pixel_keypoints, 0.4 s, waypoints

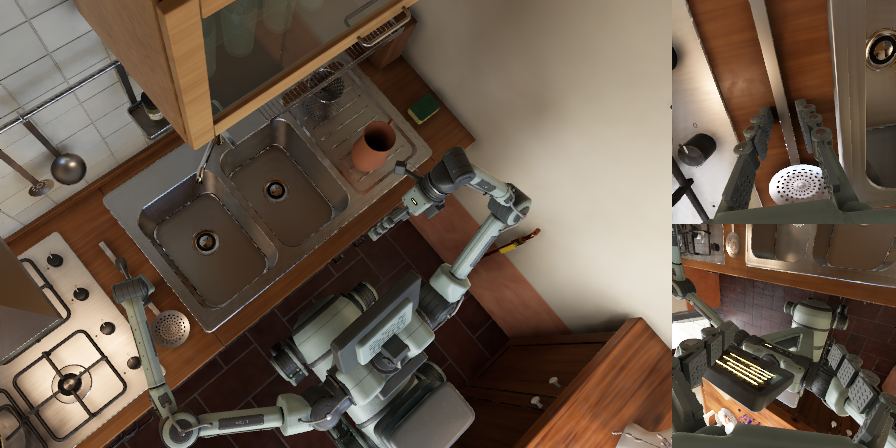R 118 6 1211, -52 49 70, 61 -35 71, 116. L -544 193 1452, -25 15 96, 74 -60 29, 33. Camera 1548, 18 -24 -95

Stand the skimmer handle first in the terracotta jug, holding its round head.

L303606473322591479294624470
